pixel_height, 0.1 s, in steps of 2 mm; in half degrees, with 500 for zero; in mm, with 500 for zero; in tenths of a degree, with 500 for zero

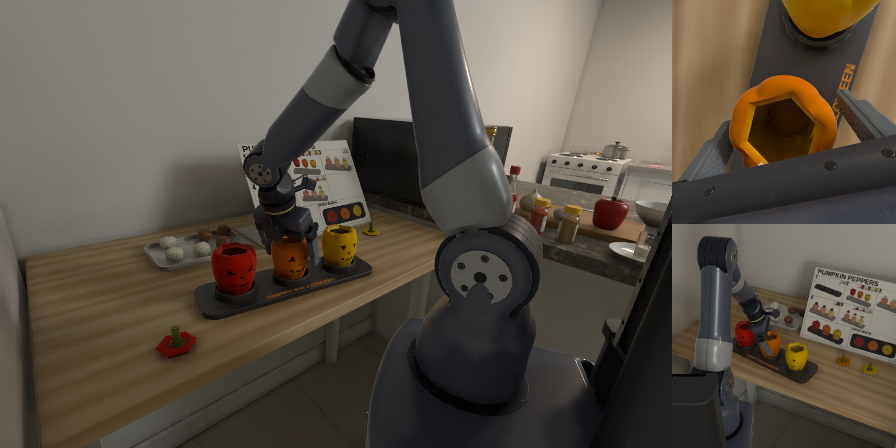R -81 309 661, 15 93 33, 91 0 -42, 103. Base. Camera 1237, 2 33 94, 100 -5 0

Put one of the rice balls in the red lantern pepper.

R291253464500500500506 B500500500
